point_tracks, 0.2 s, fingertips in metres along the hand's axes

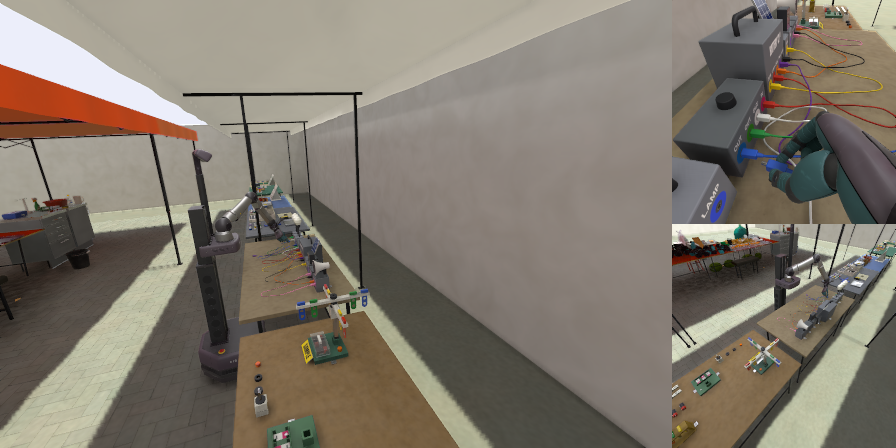R -430 152 2501, 64 71 29, 16 25 -96, 1, tips 17 36 124, 16 58 125, 7 45 62, -10 43 56, -22 42 51. Base. Camera 882, -5 -96 -27
0: (277.5, 230.6, 2.466)
1: (286.8, 239.7, 2.511)
2: (286.8, 240.4, 2.491)
3 thumb: (0.017, 0.036, 0.124)
4 index: (0.016, 0.058, 0.125)
5 middle: (0.007, 0.045, 0.062)
6 ring: (-0.010, 0.043, 0.056)
7 little: (-0.022, 0.042, 0.051)
base: (0.000, 0.000, 0.000)

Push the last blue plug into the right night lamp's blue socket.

0: (279.1, 231.4, 2.510)
1: (288.3, 240.2, 2.559)
2: (288.4, 240.9, 2.540)
3 thumb: (0.018, 0.048, 0.120)
4 index: (0.018, 0.046, 0.121)
6 ring: (-0.011, 0.043, 0.056)
7 little: (-0.021, 0.041, 0.051)
